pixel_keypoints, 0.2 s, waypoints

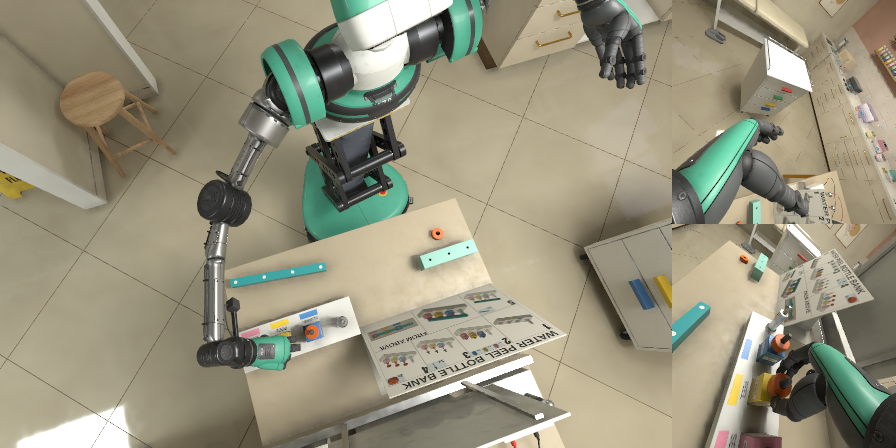R -143 309 940, 0 28 96, 100 1 0, 30, tips 14 24 125, 24 69 126, 6 68 125, -10 40 66, -22 39 59. L 522 -271 663, 4 100 7, -88 7 -47, 96, tips 15 12 123, 21 -106 124, 4 -106 125, -13 -107 122, -28 -104 102. Base. Camera 1110, 0 -27 -96

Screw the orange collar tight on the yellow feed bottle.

R437678503440668506449681499t504530489i498486495m499489495r500500497l502500496 L784176500766270499798283499 B500500500
